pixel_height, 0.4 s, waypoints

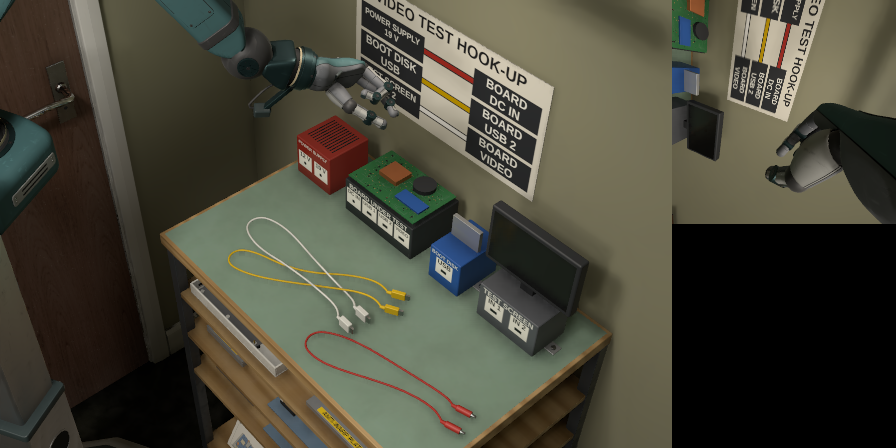R 73 910 1178, 73 49 -48, 55 0 83, 8, tips 15 30 124, 15 63 125, 6 44 74. Base. Camera 1382, 0 70 72, 100 0 0

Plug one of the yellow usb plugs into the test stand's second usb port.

R382166366500500500501t500499501i499500500m500500500 B500500500
